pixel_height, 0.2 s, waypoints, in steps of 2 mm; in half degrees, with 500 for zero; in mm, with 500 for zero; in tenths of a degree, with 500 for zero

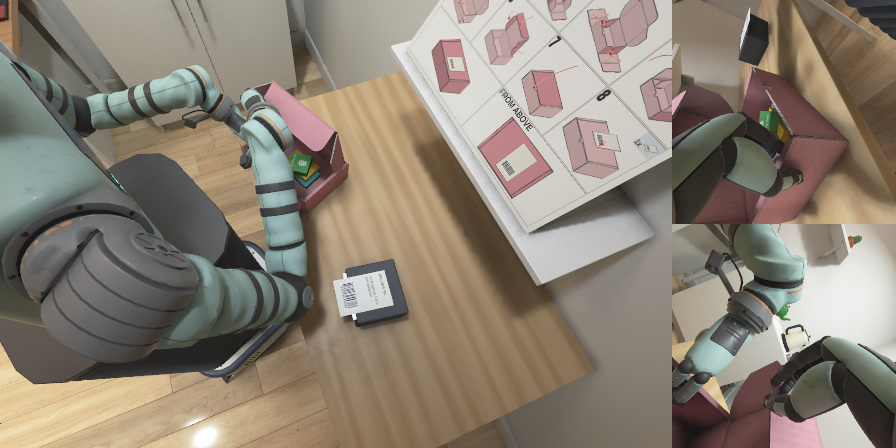R -158 579 519, 13 83 54, -56 -38 73, 9, tips 14 29 104, 18 49 105, 4 51 105. L -199 710 533, 28 91 30, -74 1 68, 4, tips 13 -30 104, 18 -46 105, 4 -47 105. Base. Camera 1506, 1 92 39, 100 -1 0

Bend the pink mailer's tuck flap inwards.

R263095482490495510503t499498500i500502501m500500501 L258141397500500500499t500501500i501499500m500499500 B500500500
